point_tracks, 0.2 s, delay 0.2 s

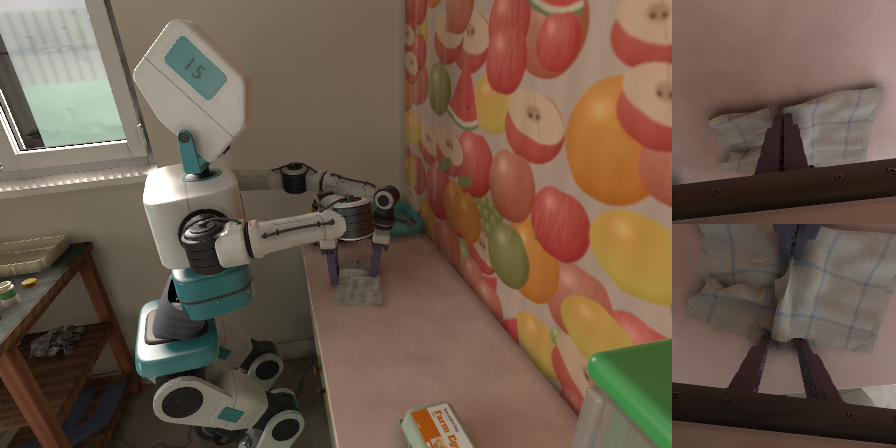R -4 170 1258, 9 90 43, -9 44 -90, 42. L 118 154 1247, -12 89 43, -8 43 -90, 2. Base. Camera 701, -8 -90 -43
0: (330.1, 243.0, 1.206)
1: (334.7, 270.5, 1.285)
2: (332.9, 281.2, 1.230)
10: (378.4, 238.3, 1.195)
11: (372.2, 273.1, 1.237)
12: (372.1, 269.4, 1.257)
base: (0.000, 0.000, 0.000)

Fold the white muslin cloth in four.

0: (330.9, 243.8, 1.208)
1: (335.4, 271.7, 1.284)
2: (333.8, 281.5, 1.234)
10: (378.4, 238.4, 1.195)
11: (372.2, 273.0, 1.238)
12: (372.2, 269.7, 1.256)
